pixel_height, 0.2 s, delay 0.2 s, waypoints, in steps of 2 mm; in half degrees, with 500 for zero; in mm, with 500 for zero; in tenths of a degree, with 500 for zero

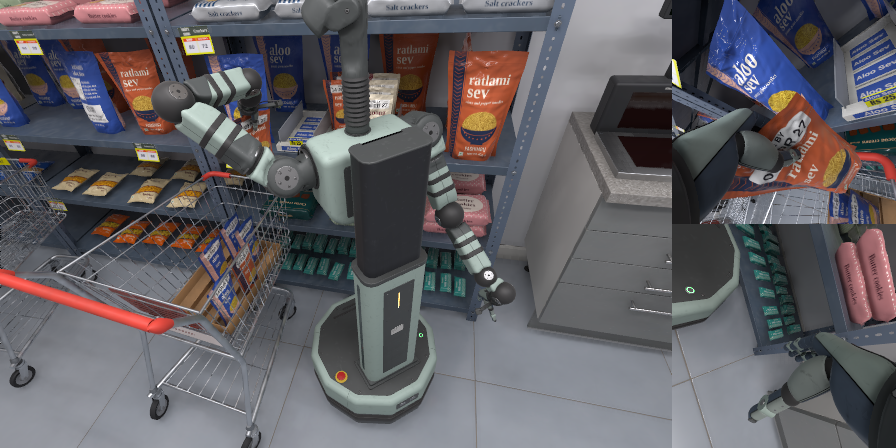R 455 1141 769, 20 97 -11, -15 15 98, 81, tips 13 -10 103, 18 89 104, 3 90 105, -11 90 102. L -324 550 1137, -8 98 17, 41 19 -89, 6, tips 14 -30 104, 18 -49 105, 3 -49 105, -10 -45 103. Base. Camera 1631, -5 67 74, 100 8 0

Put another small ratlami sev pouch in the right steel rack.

R486308245501500500500 L290103566505543501496t499497499i500500500m500500500r499500500 B500500500
